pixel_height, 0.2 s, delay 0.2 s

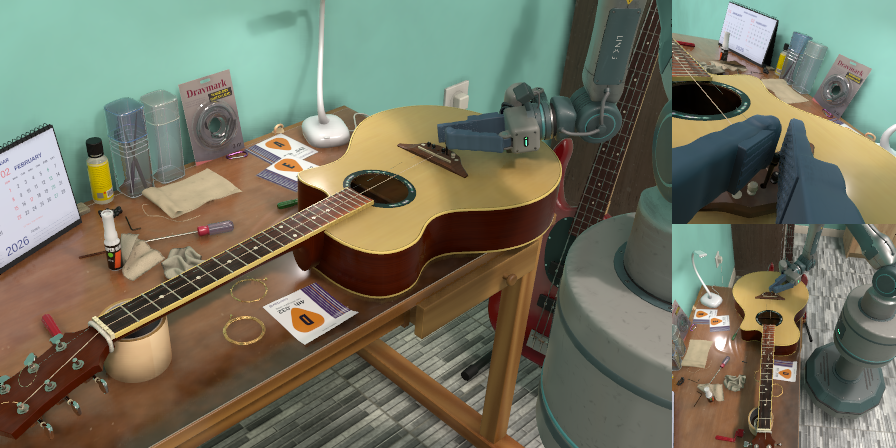R 192 653 1242, -99 17 0, 0 -1 100, 5. Camera 786, 1 56 83, 100 -1 0

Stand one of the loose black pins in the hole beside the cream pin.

R444138124500500500498
